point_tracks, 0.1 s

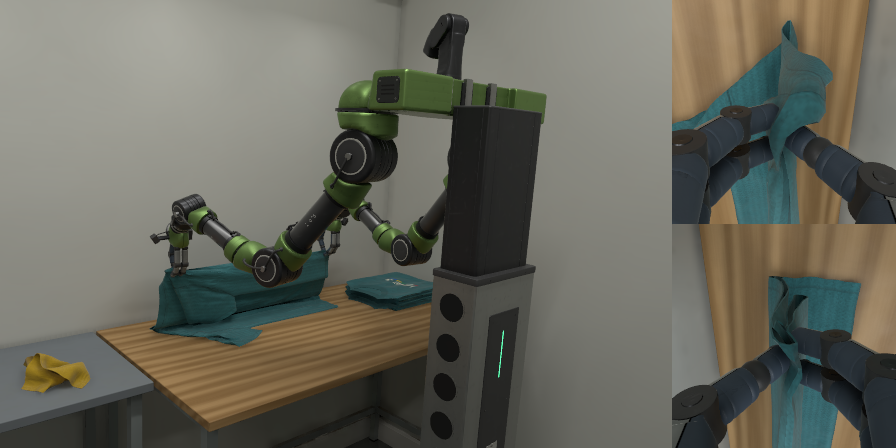R -41 102 2125, -20 94 28, 73 33 -60, 0, tips 0 -4 145, 12 12 146, -12 12 146. L -491 143 1716, -16 94 31, -56 -34 76, 0, tips 0 7 145, 12 -10 147, -12 -10 146. Base. Camera 1449, 5 -99 -16
0: (330.3, 220.2, 2.091)
1: (322.3, 249.1, 2.131)
2: (326.1, 251.0, 2.119)
3: (0.000, -0.004, 0.145)
4: (0.012, 0.012, 0.146)
5: (-0.012, 0.012, 0.146)
10: (177.4, 233.2, 1.678)
11: (173.6, 268.4, 1.723)
12: (175.8, 271.0, 1.708)
13: (0.000, 0.007, 0.145)
14: (0.012, -0.010, 0.147)
15: (-0.012, -0.010, 0.146)
base: (0.000, 0.000, 0.000)

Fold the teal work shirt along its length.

0: (333.7, 223.2, 2.079)
1: (326.0, 252.4, 2.118)
2: (329.9, 254.2, 2.106)
3: (0.000, 0.027, 0.124)
4: (0.012, -0.013, 0.134)
5: (-0.012, -0.013, 0.134)
10: (180.6, 237.2, 1.666)
11: (176.7, 272.9, 1.709)
12: (179.0, 275.5, 1.694)
13: (0.000, -0.024, 0.125)
14: (0.012, 0.016, 0.133)
15: (-0.012, 0.013, 0.134)
